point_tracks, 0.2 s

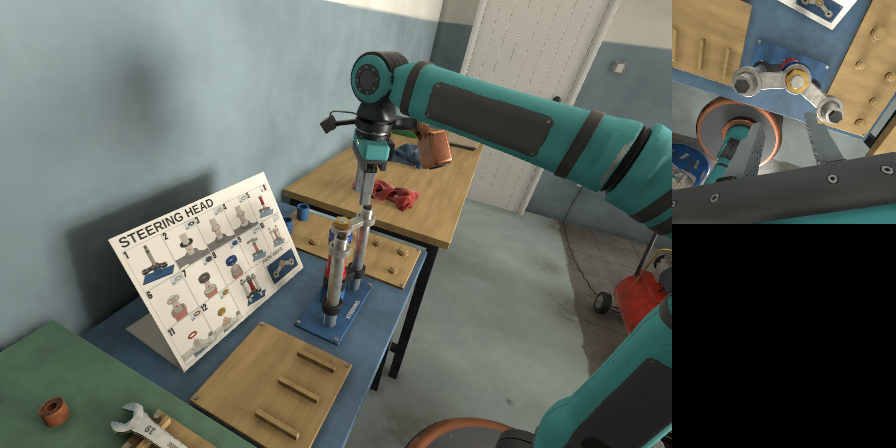R 55 -65 709, -11 85 52, -11 -53 84, 46. Camera 642, 11 -85 -52
0: (370.6, 135.4, 0.646)
1: (364.3, 199.4, 0.681)
2: (358.6, 184.8, 0.737)

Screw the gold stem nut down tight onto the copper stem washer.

0: (399.9, 129.8, 0.604)
1: (391.7, 198.3, 0.639)
2: (383.4, 183.0, 0.695)
